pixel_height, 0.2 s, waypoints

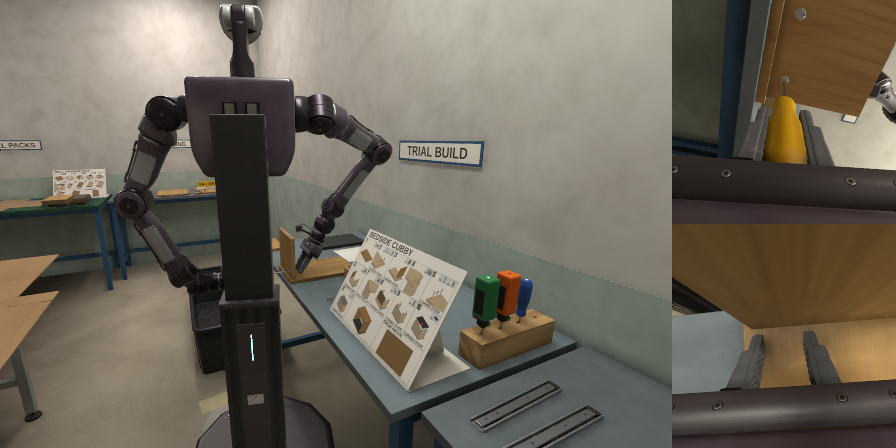R -151 512 1300, -50 84 -22, -40 0 92, 36. L -313 515 1230, 92 1 38, -4 -99 13, 27. Base. Camera 556, 0 24 97, 100 0 0

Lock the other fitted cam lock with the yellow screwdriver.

R298268044 L254275042457500482473
